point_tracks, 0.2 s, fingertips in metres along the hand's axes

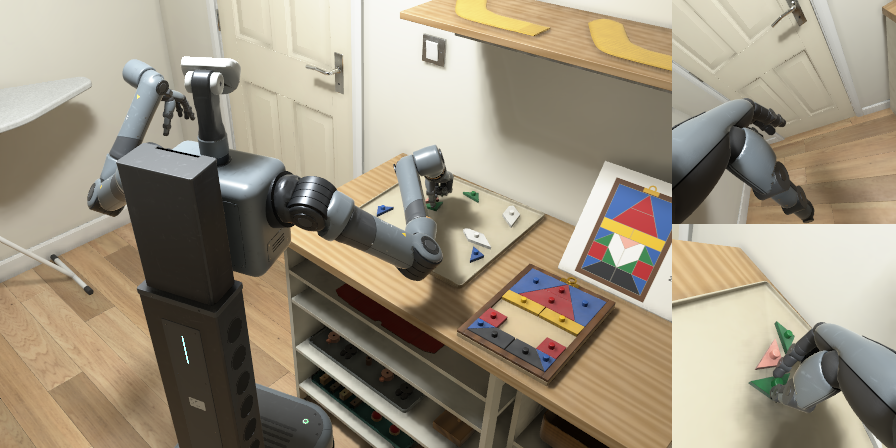R 298 -72 1976, 3 82 57, 50 -51 71, 2, tips 17 32 124, 24 57 125, 6 43 74, -13 40 66. L -483 -307 2009, 3 82 57, -42 53 -74, 96, tips 17 13 122, 29 -106 123, 6 -107 125, -18 -107 121. Base. Camera 1105, -3 -82 -57
0: (436.3, 164.2, 1.908)
1: (432.7, 200.8, 1.968)
2: (435.5, 197.3, 1.984)
3 thumb: (0.017, 0.032, 0.124)
4 index: (0.024, 0.057, 0.125)
5 middle: (0.006, 0.043, 0.074)
6 ring: (-0.013, 0.040, 0.066)
10: (170.2, 85.6, 1.940)
11: (165.4, 130.5, 1.966)
12: (188.0, 114.8, 2.052)
13 thumb: (0.017, 0.013, 0.122)
14 index: (0.029, -0.106, 0.123)
15 middle: (0.006, -0.107, 0.125)
16 ring: (-0.018, -0.107, 0.121)
base: (0.000, 0.000, 0.000)

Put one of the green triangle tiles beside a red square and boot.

0: (436.7, 160.4, 1.900)
1: (433.2, 197.1, 1.961)
2: (435.8, 193.9, 1.975)
3 thumb: (0.018, 0.035, 0.123)
4 index: (0.024, 0.054, 0.124)
5 middle: (0.006, 0.043, 0.072)
6 ring: (-0.013, 0.040, 0.063)
10: (170.3, 85.6, 1.940)
11: (165.5, 130.5, 1.966)
12: (188.0, 114.8, 2.052)
